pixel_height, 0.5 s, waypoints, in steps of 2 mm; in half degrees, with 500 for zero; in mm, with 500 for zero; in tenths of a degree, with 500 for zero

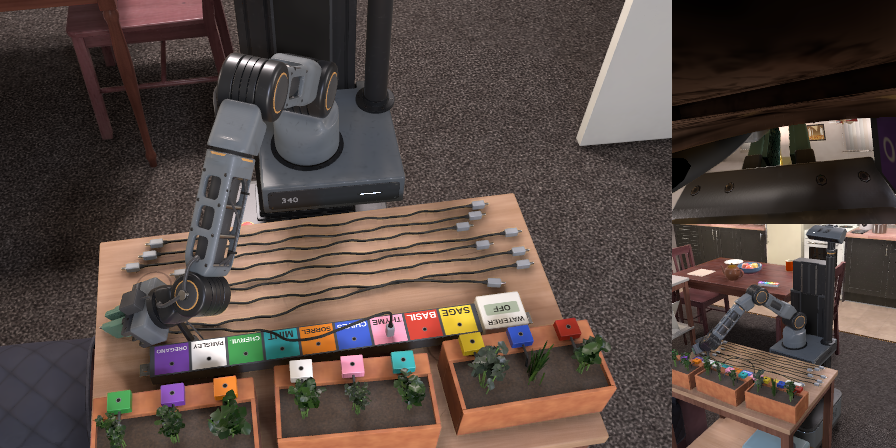R -369 1104 644, -84 54 4, -4 0 -100, 13. Base. Camera 1886, 0 79 61, 100 0 0

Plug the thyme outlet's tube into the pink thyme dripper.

R117317401499500499487 B500500500
